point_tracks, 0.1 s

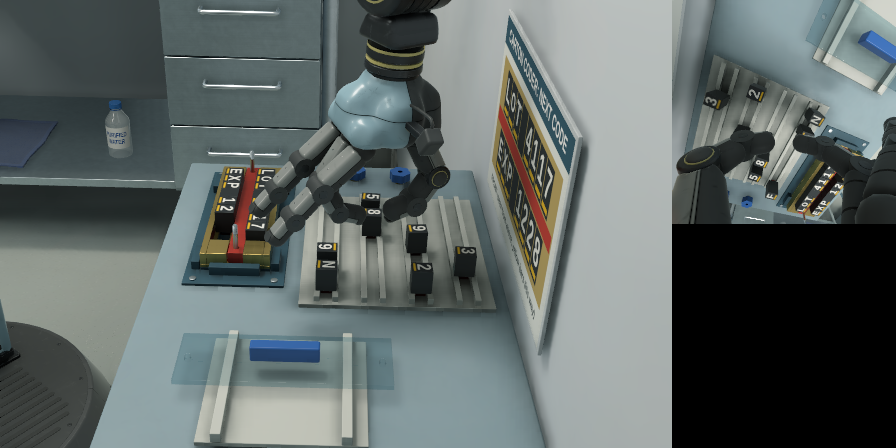R 43 -7 943, -9 86 51, -93 11 -35, 21, tips 0 -23 158, 30 124 157, 0 21 160, -30 124 157. Base. Camera 572, 2 -85 -52
0: (385.3, 119.3, 0.882)
1: (389.2, 215.0, 0.950)
2: (355.9, 218.9, 0.936)
3: (0.000, -0.023, 0.158)
4: (0.030, 0.124, 0.157)
5: (0.000, 0.021, 0.160)
6: (-0.030, 0.124, 0.157)
base: (0.000, 0.000, 0.000)

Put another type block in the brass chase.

0: (421.3, 133.1, 0.866)
1: (428.8, 231.9, 0.929)
2: (392.3, 232.1, 0.925)
3: (0.000, -0.024, 0.158)
4: (0.030, 0.125, 0.157)
6: (-0.030, 0.124, 0.158)
